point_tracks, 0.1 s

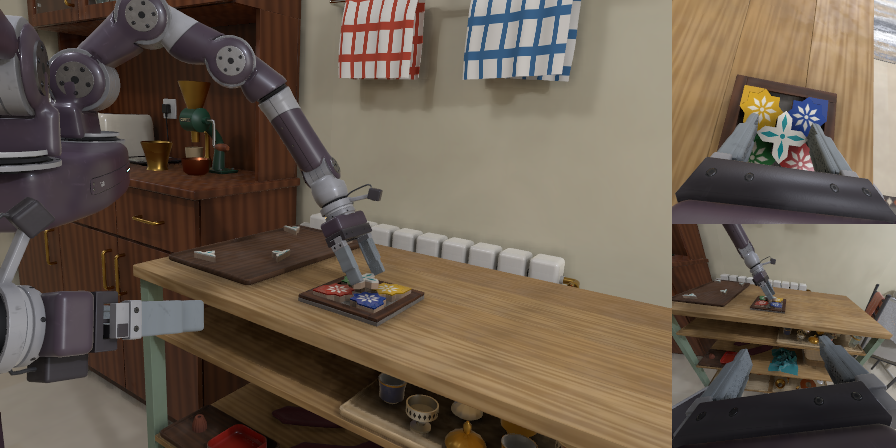R -181 94 504, 54 10 83, 84 -13 -53, 94. L 60 97 998, 40 91 -13, -59 15 -79, 69. Base. Camera 1120, 4 -97 -22
0: (28.7, 324.3, 0.404)
1: (119.7, 318.3, 0.534)
2: (193.4, 314.8, 0.474)
10: (340.8, 217.3, 1.013)
11: (352.6, 277.1, 0.962)
12: (377.1, 266.9, 1.033)
base: (0.000, 0.000, 0.000)

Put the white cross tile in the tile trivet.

0: (28.7, 324.4, 0.404)
1: (119.8, 318.4, 0.534)
2: (193.4, 314.9, 0.474)
10: (340.6, 218.5, 1.015)
11: (353.9, 277.7, 0.968)
12: (375.4, 268.6, 1.030)
